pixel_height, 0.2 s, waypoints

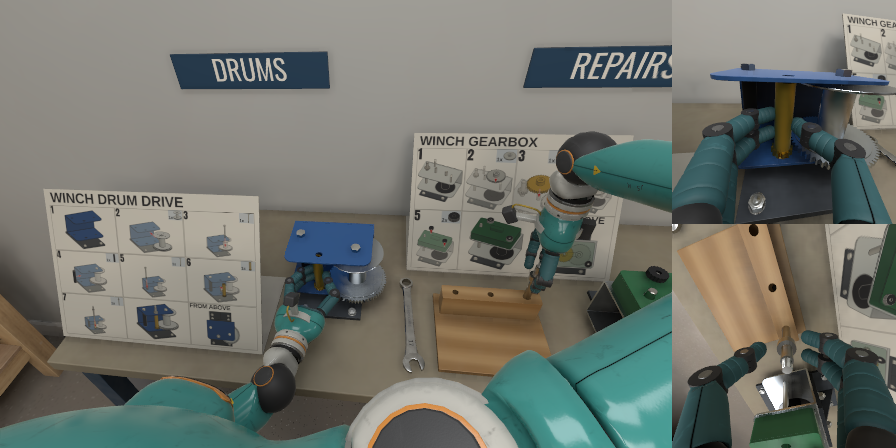R 326 521 440, 0 100 -1, 37 1 93, 38, tips 0 -28 145, 12 27 146, -12 27 147. L -68 573 500, 27 0 96, 96 0 -27, 14, tips 0 15 145, 12 -16 146, -12 -16 146. Base. Camera 648, -4 66 75, 100 6 0

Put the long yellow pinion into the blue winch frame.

R536273127500500500501t500500500i500500500m500501500 L319273075500500500486t500484493i500516493m500514495 B500500500
